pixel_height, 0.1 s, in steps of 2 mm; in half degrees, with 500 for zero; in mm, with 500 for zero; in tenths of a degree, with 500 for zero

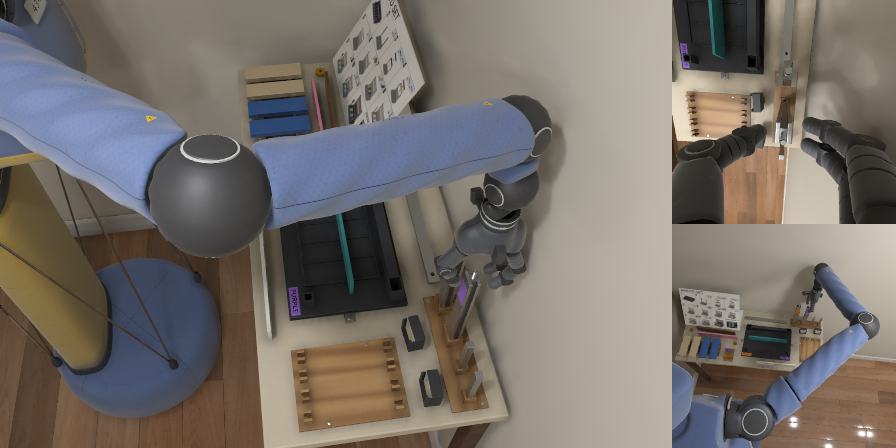R 248 942 562, -1 100 1, 99 1 14, 46, tips 0 -35 176, 15 33 178, -15 34 178. Base. Camera 2066, 0 81 58, 100 0 0

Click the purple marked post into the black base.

R471284547500500498499t500500500i500500500m500500500 B500500500
